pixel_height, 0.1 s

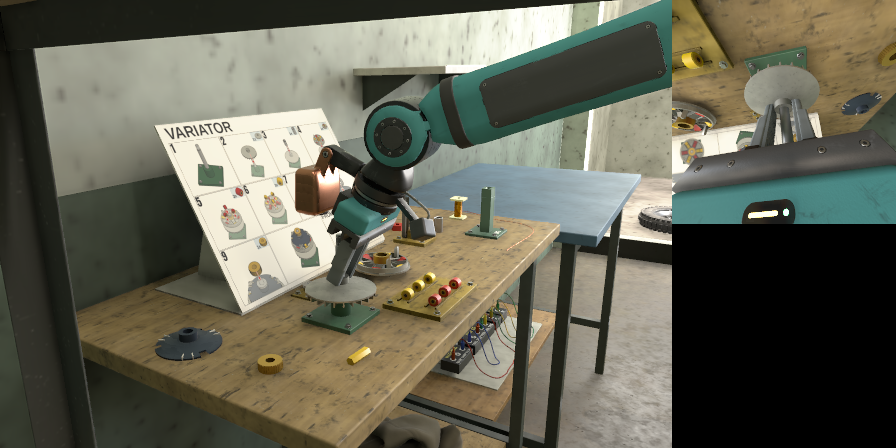R 3 272 744, -37 90 22, -51 0 -86, 24. Camera 344, -1 26 97, 100 2 0

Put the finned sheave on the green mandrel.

R341271072500500500510
